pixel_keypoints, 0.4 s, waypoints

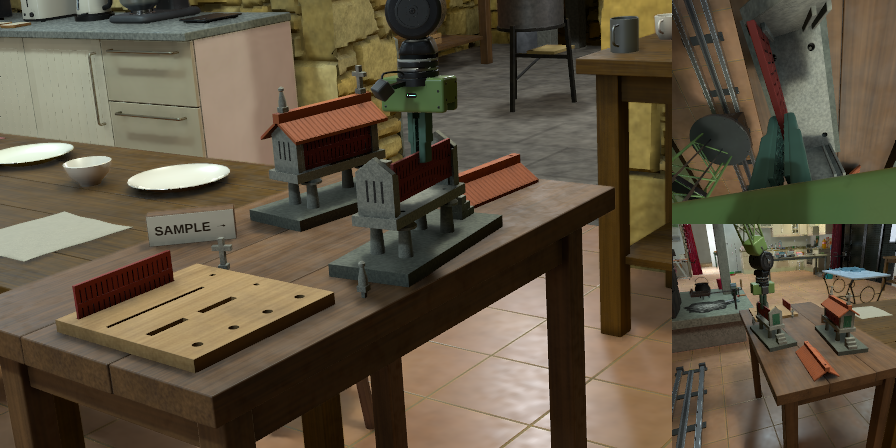R 135 -93 1768, 5 98 22, -83 -8 55, 4. Base. Camera 548, -8 -96 -28

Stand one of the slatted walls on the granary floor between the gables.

R581315503590429504579428502 B500500500
